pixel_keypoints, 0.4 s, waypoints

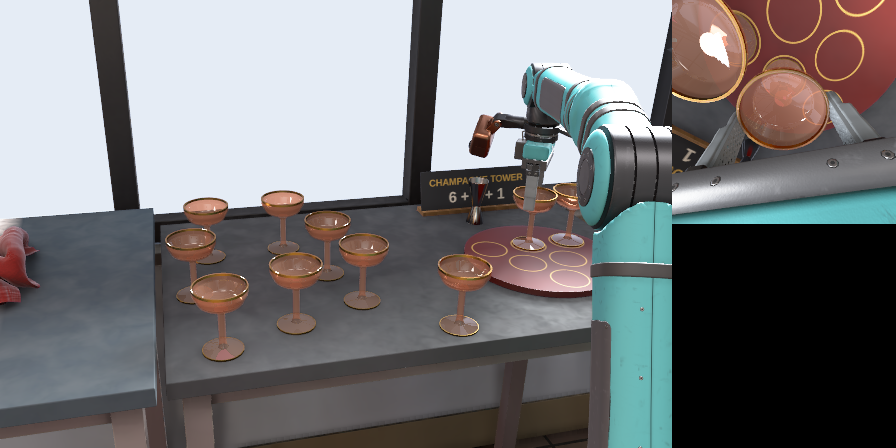R 398 -55 1372, -1 92 39, -40 36 -84, 85. Camera 600, 1 -92 -39

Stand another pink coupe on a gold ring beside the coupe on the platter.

R702373500699444508689475492
